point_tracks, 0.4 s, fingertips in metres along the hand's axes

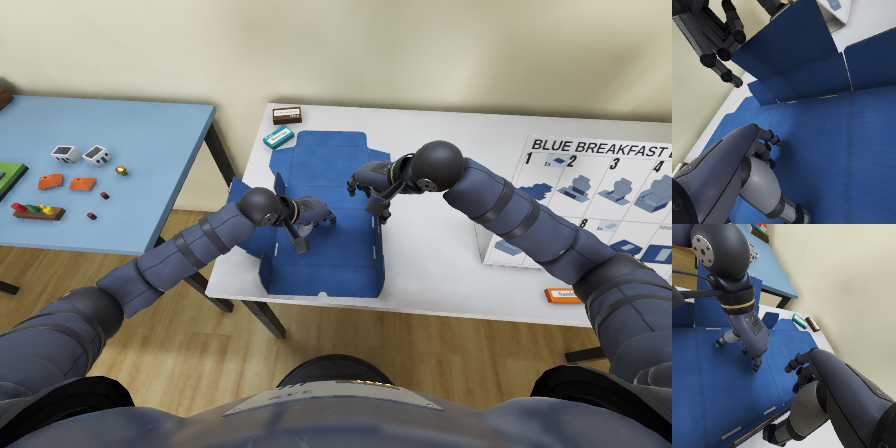R 67 -40 613, 0 52 85, -64 -65 40, 55, tips 13 -1 124, 15 94 125, 6 44 74, -10 40 66, -21 39 60. L -48 23 717, 1 52 85, -77 55 -33, 67, tips 16 10 123, 15 -100 125, 6 -44 74, -10 -41 66, -22 -39 59. Base. Head -1 58. Camera 636, 0 -53 -85
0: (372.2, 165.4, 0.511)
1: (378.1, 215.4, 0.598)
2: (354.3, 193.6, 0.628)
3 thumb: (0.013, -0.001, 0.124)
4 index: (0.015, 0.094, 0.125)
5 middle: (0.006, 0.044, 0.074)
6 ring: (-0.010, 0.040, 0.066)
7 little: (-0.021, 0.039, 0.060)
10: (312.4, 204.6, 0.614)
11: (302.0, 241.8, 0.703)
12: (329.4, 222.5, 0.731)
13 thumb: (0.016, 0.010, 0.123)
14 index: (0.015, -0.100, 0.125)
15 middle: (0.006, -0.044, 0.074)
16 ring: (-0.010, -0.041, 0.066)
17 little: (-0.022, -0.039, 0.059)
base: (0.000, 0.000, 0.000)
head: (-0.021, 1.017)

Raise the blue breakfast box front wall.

0: (349.2, 155.0, 0.515)
1: (362.9, 207.5, 0.595)
2: (339.3, 190.2, 0.628)
3 thumb: (0.018, 0.002, 0.124)
5 middle: (0.006, 0.043, 0.074)
7 little: (-0.020, 0.039, 0.059)
10: (312.0, 205.6, 0.617)
11: (304.3, 240.7, 0.708)
12: (326.0, 225.6, 0.731)
13 thumb: (0.016, 0.006, 0.124)
14 index: (0.015, -0.089, 0.127)
16 ring: (-0.010, -0.041, 0.065)
17 little: (-0.021, -0.039, 0.059)
